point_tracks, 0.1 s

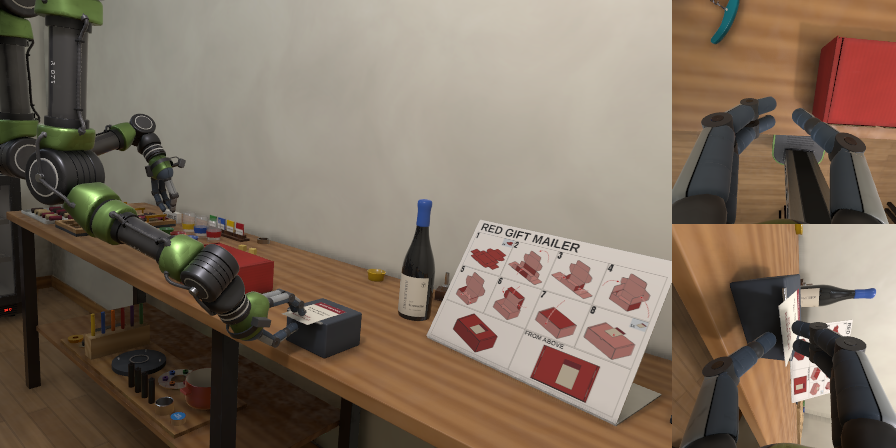R -85 189 1044, 65 17 74, 25 -97 1, 17, tips 0 -18 146, 12 17 147, -12 17 146. L -497 -53 1551, 11 93 35, 71 17 -68, 17, tips 0 18 146, 12 -17 147, -12 -17 147. Base. Camera 463, 7 -98 -19
0: (246.3, 315.1, 0.955)
1: (290.3, 326.6, 1.044)
2: (294.9, 308.4, 1.044)
3: (0.000, -0.018, 0.146)
4: (0.012, 0.017, 0.147)
5: (-0.012, 0.017, 0.146)
10: (159.0, 166.1, 1.510)
11: (171.2, 206.1, 1.539)
12: (165.0, 204.2, 1.564)
13: (0.000, 0.018, 0.146)
14: (0.012, -0.017, 0.147)
15: (-0.012, -0.017, 0.147)
base: (0.000, 0.000, 0.000)

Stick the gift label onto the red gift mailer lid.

0: (247.3, 314.6, 0.956)
1: (291.3, 325.7, 1.045)
2: (295.6, 308.4, 1.046)
3: (0.000, -0.016, 0.146)
4: (0.012, 0.014, 0.147)
5: (-0.012, 0.015, 0.146)
10: (158.9, 166.1, 1.510)
11: (171.1, 206.1, 1.538)
12: (164.8, 204.2, 1.564)
14: (0.012, -0.018, 0.147)
